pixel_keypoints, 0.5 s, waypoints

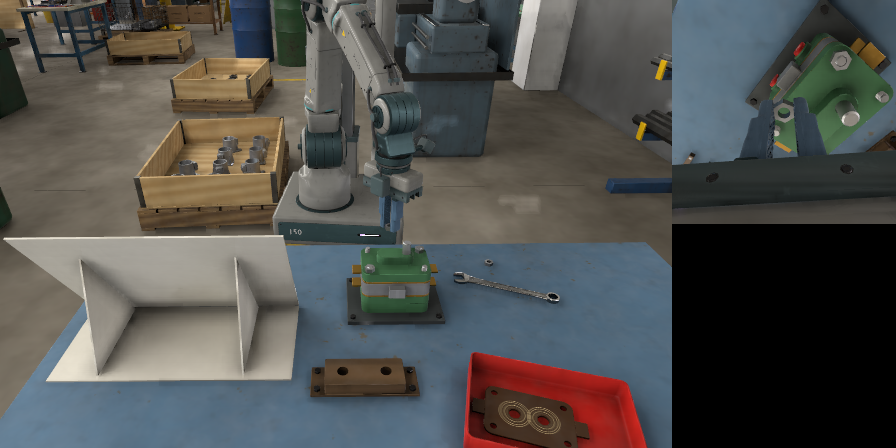R 109 -2 942, 1 86 51, 68 37 -64, 16. Base. Camera 635, -1 -86 -51

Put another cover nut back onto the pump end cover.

R532426479525508470536510491 B500500500
